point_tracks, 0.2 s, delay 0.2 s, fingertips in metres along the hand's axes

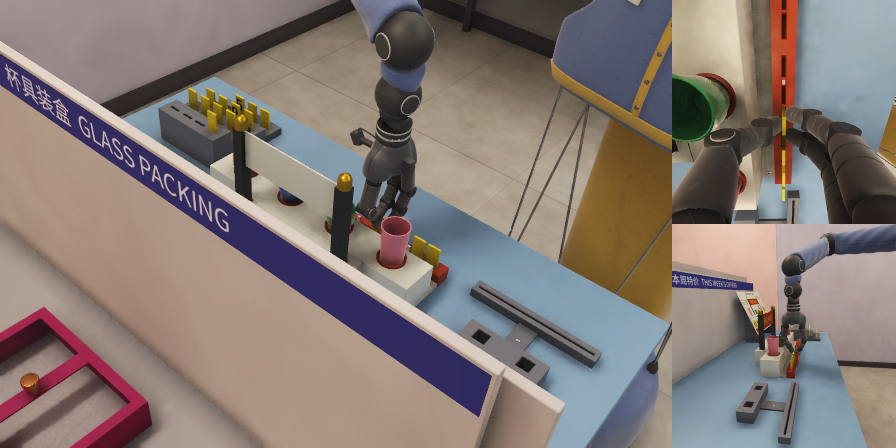R 87 -16 1352, -5 74 67, 70 -45 56, 1, tips 0 -13 177, 15 11 179, -15 11 178. Base. Camera 942, 6 -75 -65
0: (388.1, 163.4, 1.272)
1: (377.6, 217.0, 1.346)
2: (385.1, 211.9, 1.358)
3 thumb: (0.000, -0.013, 0.177)
4 index: (0.015, 0.011, 0.179)
5 middle: (-0.015, 0.011, 0.178)
base: (0.000, 0.000, 0.000)

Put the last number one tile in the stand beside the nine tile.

0: (388.5, 157.7, 1.264)
1: (376.0, 213.3, 1.336)
2: (387.5, 205.7, 1.353)
3 thumb: (0.000, -0.017, 0.177)
4 index: (0.015, 0.018, 0.179)
5 middle: (-0.015, 0.016, 0.178)
